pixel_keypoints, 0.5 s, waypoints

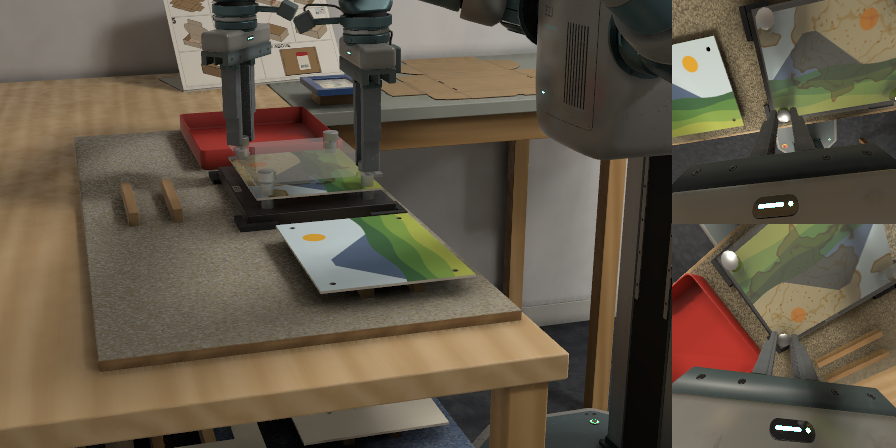R -148 -138 1604, 1 95 31, -44 29 -85, 24. L 44 -90 1452, 2 95 31, -23 -30 93, 24. Base. Camera 452, -1 -95 -31

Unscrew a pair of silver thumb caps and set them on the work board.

R401251500396363496413368504 L529277500516403487542403513 B500500500
